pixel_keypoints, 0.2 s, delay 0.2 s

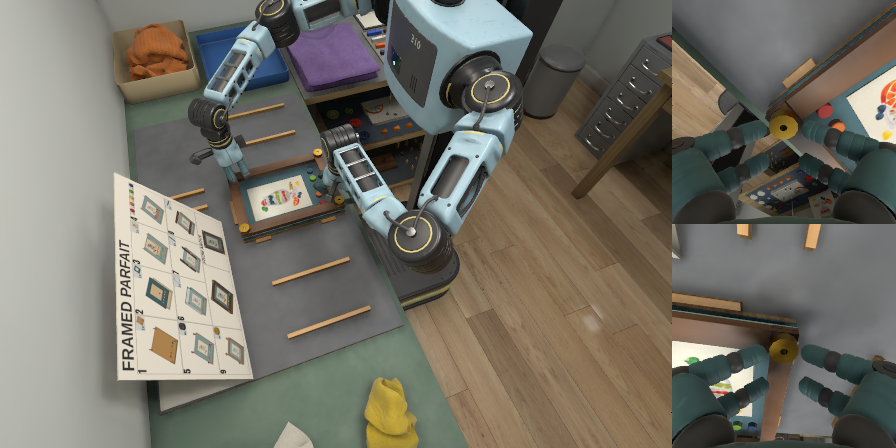R -275 -140 1045, 8 50 86, -48 -74 47, 29, tips 19 -23 109, 19 23 109, -19 22 109, -19 -23 109. L 15 -74 1000, 3 46 89, -94 -29 19, 29, tips 19 22 109, 19 -23 109, -19 -22 109, -19 22 109. Base. Camera 1636, -1 -54 -84

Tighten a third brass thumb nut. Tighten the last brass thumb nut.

R384379503406420517386421494t500500500i500500500m500500500r500500500 L499419499491465487503454510t500500501i500499500m500499500r500500500 B500500500
